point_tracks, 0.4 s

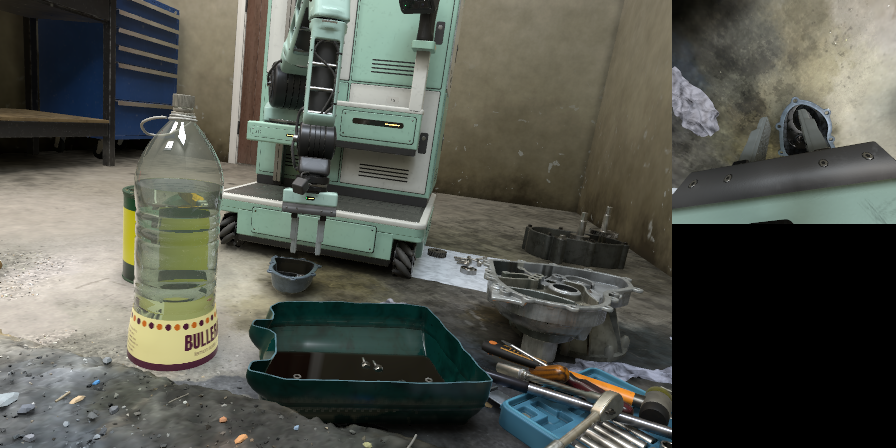R -64 50 997, -11 99 12, -99 -10 -2, 40. Camera 390, 11 -97 -22
0: (310.5, 190.1, 0.982)
1: (318.9, 248.3, 0.997)
2: (290.6, 245.4, 0.996)

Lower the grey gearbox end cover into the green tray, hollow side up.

0: (318.4, 199.2, 1.035)
1: (329.0, 254.6, 1.054)
2: (296.3, 249.0, 1.067)
